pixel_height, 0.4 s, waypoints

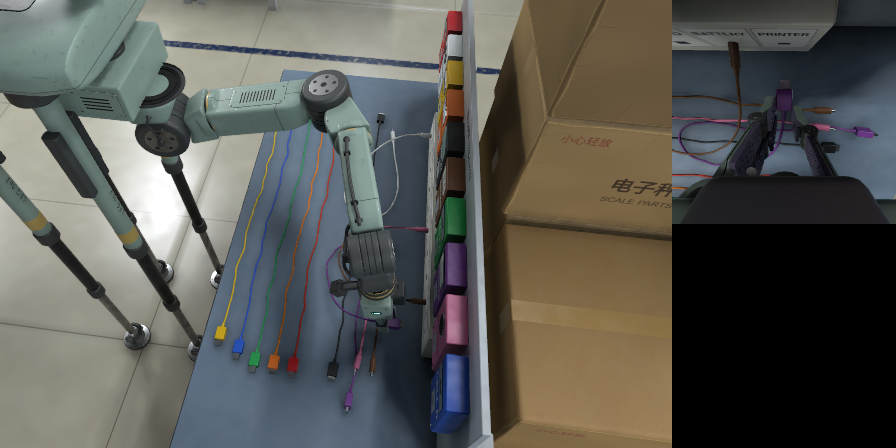R 96 899 389, 16 99 -2, -13 1 -99, 19. Base. Camera 975, 0 82 57, 100 0 0

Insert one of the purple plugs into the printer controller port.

R399322065499500499481 B500500500
